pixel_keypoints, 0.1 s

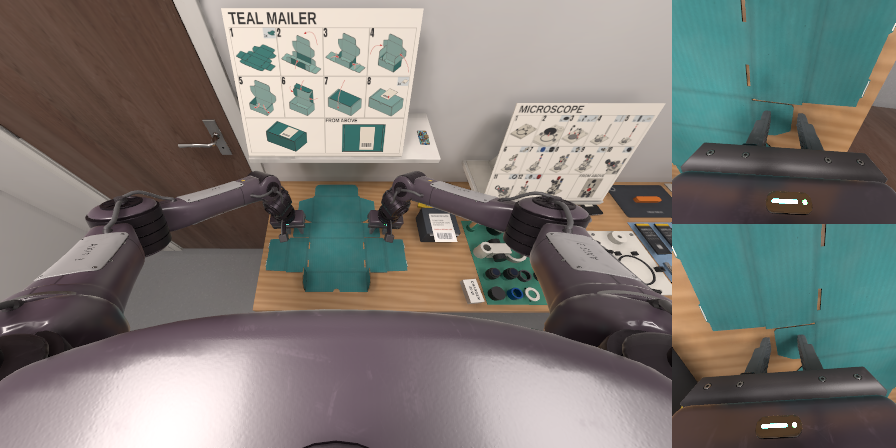R 158 26 846, -8 42 90, -100 -5 -7, 38. L -154 26 848, 9 42 90, -100 4 8, 38. Base. Head 0 60. Camera 772, 0 -50 -87

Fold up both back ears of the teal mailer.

R549489512 L451489511452510509466510509 B500500500 E500500
